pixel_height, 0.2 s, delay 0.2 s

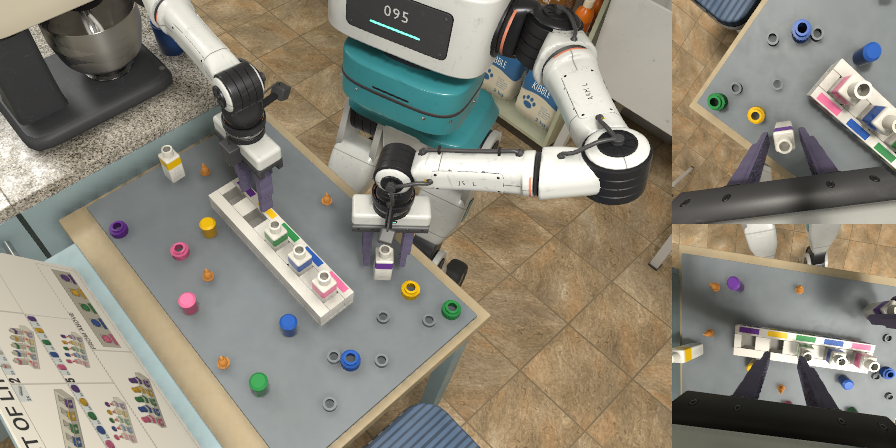R -141 871 673, 0 100 0, 65 0 -76, 50. L 97 953 586, 0 100 0, -100 0 3, 54. Base. Camera 1019, 1 82 57, 100 -1 0

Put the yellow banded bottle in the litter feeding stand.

R255193148500500500500 L384257066500500500472
